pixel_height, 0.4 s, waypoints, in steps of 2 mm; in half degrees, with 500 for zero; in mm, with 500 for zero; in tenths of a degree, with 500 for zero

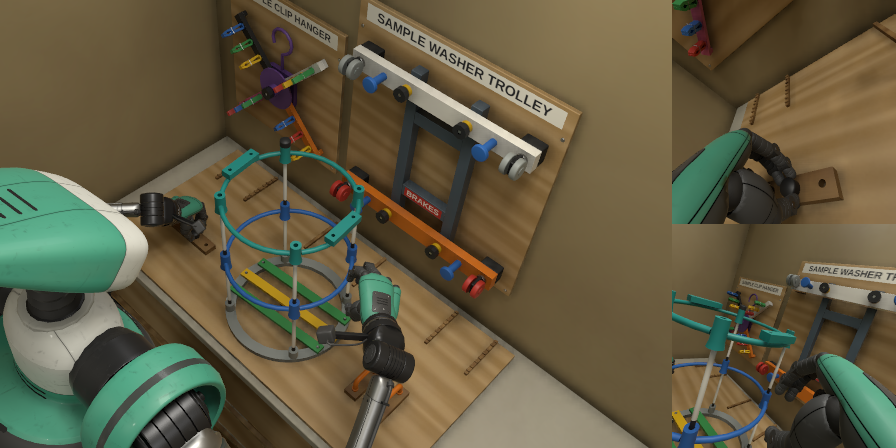R 90 1067 786, -27 78 56, 19 -53 83, 36, tips 15 22 124, 24 72 125, 7 72 125, -10 40 66, -21 39 59. L -267 1343 1157, 3 100 7, -40 7 -91, 14, tips 15 -31 124, 24 -60 125, 7 -61 125, -10 -40 59, -21 -40 54. Base. Camera 2204, 4 75 67, 100 -6 0

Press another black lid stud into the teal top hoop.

R351292568500500500501t500500500i500500499m500500500r500500500l500500499 L194221452499501499486t502480493i498510497m499508496r500499498l500499498 B500500500
